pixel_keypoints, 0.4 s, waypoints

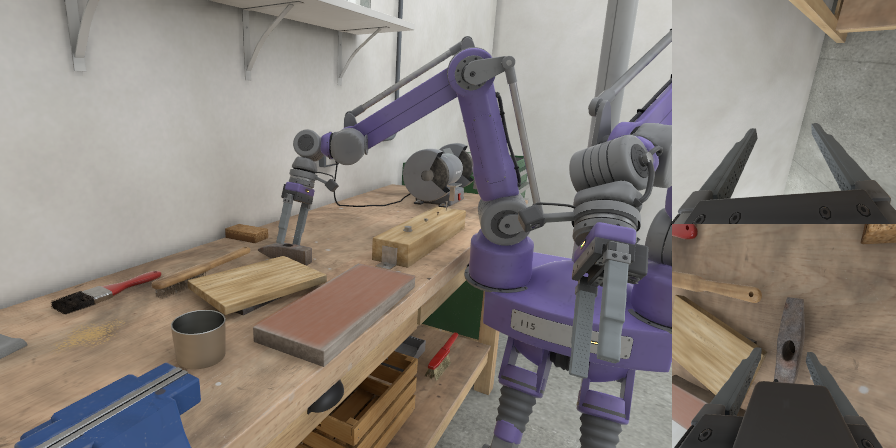R -116 40 1123, -21 98 -1, 42 11 90, 66. L 265 138 469, -31 86 -40, 16 46 88, 80. Camera 389, 1 -96 -26

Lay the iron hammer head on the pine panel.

R463467507443535507461538507 L763543500
